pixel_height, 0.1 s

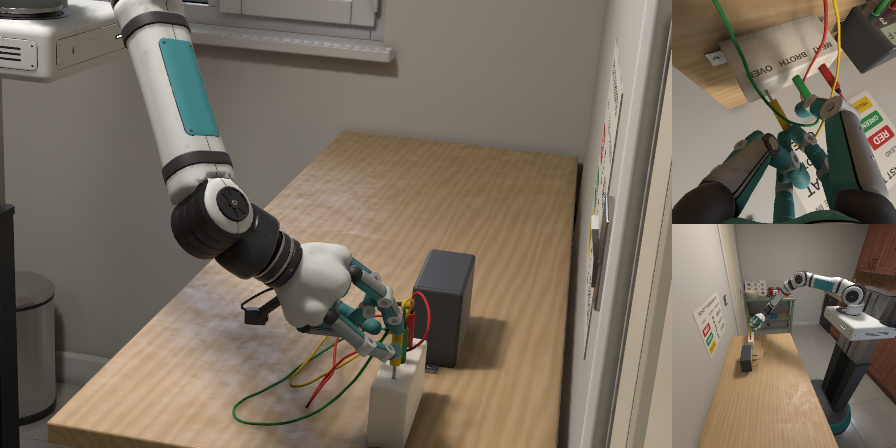R 90 512 1194, 79 56 24, 54 -83 17, 18, tips 0 28 100, 33 -11 147, 9 9 147, -6 8 147, -33 -11 147. Camera 658, 2 31 95, 100 -6 0

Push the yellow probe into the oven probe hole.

R384331141500500500486t500500500i500501500m486497495r514496494l500500500
